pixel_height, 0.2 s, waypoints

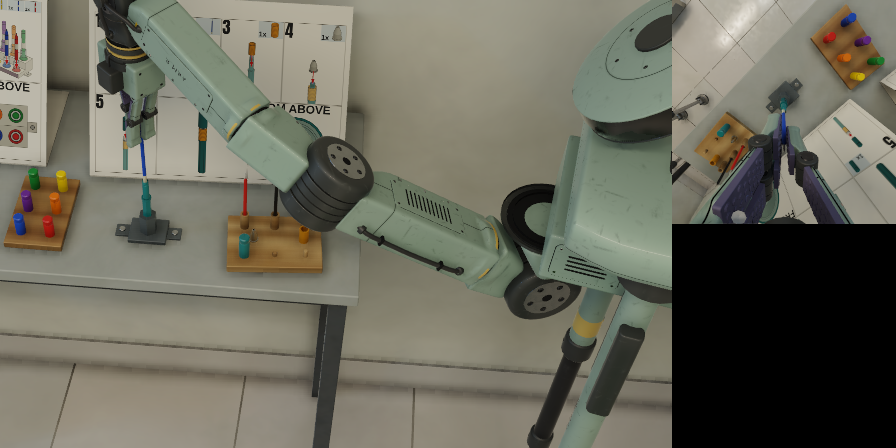R -206 1113 1202, 0 100 0, -70 0 71, 4. Camera 1341, 5 73 68, 100 -7 0

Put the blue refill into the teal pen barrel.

R137143200500500500496
